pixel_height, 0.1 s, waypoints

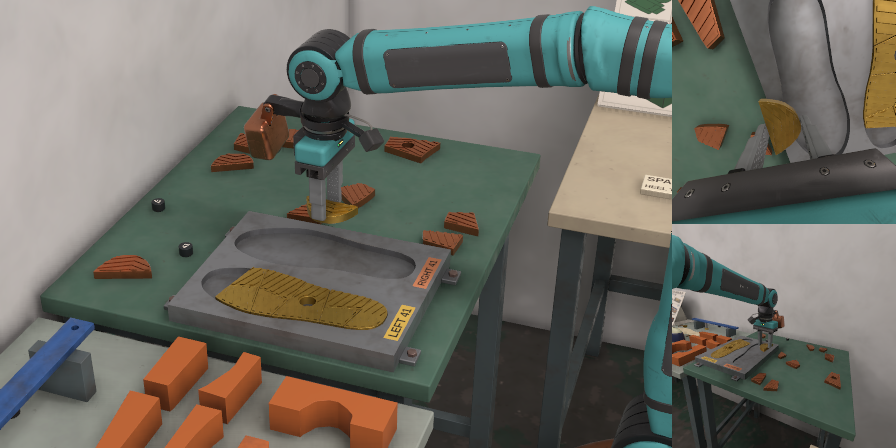R -22 850 1451, 0 100 1, -42 1 -91, 45. Camera 930, 0 52 85, 100 1 0

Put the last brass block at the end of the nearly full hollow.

R296212085499557501490
